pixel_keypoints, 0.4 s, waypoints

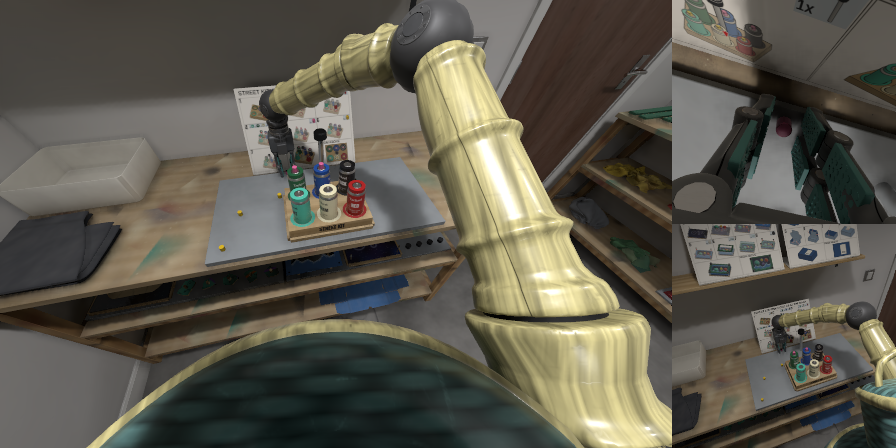R -188 -210 857, 0 64 77, 98 -17 14, 28. Camera 1379, 0 -65 -76

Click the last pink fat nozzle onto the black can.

R444373500448417502453417497
